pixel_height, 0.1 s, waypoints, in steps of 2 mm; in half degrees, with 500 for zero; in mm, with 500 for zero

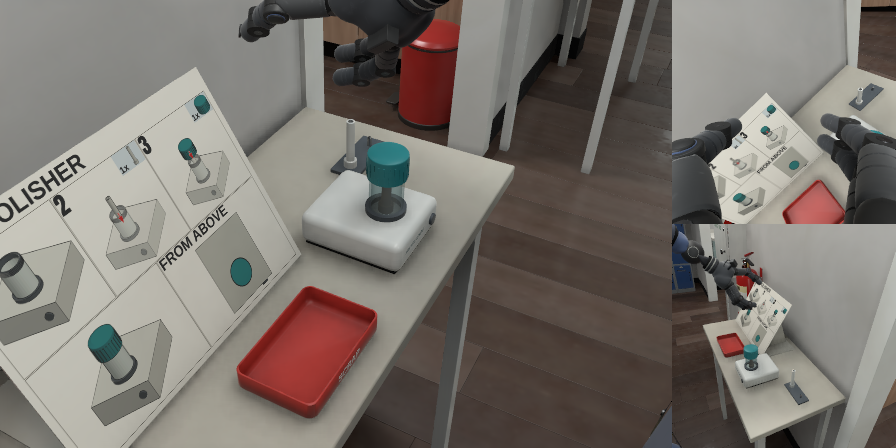R -35 368 771, -59 61 53, 80 50 33, 103, tips 0 -68 177, 15 58 178, -15 58 178. Camera 1566, 0 63 78, 100 0 0

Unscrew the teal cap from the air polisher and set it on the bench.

R314054593481512500488t500506500i500492500m500492500
